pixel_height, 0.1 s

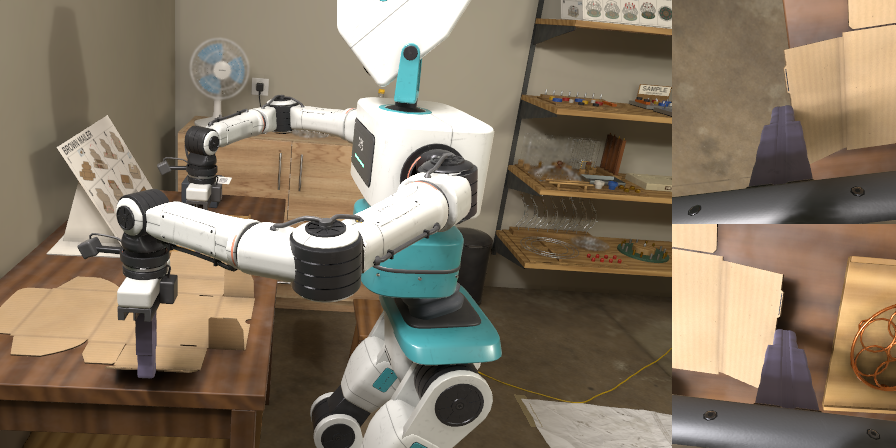R -274 554 1320, 0 100 1, -4 -1 100, 0. L -251 552 810, 0 100 -1, -5 1 100, 0. Base. Camera 604, 3 33 94, 100 -9 0

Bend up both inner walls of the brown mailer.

R199243067498499500500 L149353067501500500500 B500500500
